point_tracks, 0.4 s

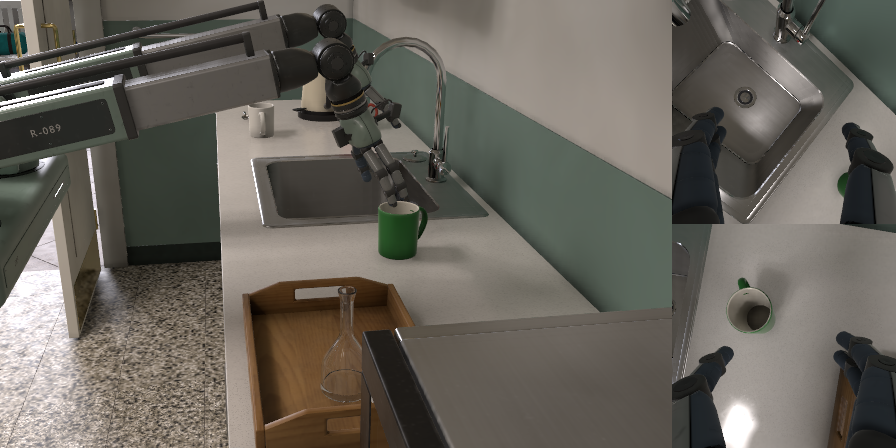R 80 -71 1322, 35 82 46, 37 33 -87, 114, tips 0 -66 145, 12 65 147, -12 65 147. L 75 -231 1654, 36 76 53, 72 13 -68, 126, tips 0 75 145, 12 -73 147, -12 -74 147. Camera 582, 1 -93 -36
0: (357.2, 124.8, 1.267)
1: (364.7, 173.6, 1.380)
2: (396.3, 194.6, 1.264)
3: (0.000, -0.066, 0.145)
4: (0.012, 0.065, 0.147)
5: (-0.012, 0.065, 0.147)
10: (349.6, 73.1, 1.590)
11: (393.6, 121.1, 1.604)
12: (344.6, 118.6, 1.704)
13: (0.000, 0.075, 0.145)
14: (0.012, -0.073, 0.147)
15: (-0.012, -0.074, 0.147)

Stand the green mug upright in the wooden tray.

0: (362.1, 137.5, 1.346)
1: (374.7, 179.8, 1.460)
2: (402.6, 201.0, 1.343)
10: (349.6, 73.1, 1.590)
11: (393.7, 121.1, 1.604)
12: (344.7, 118.6, 1.703)
13: (0.000, 0.075, 0.146)
14: (0.012, -0.074, 0.147)
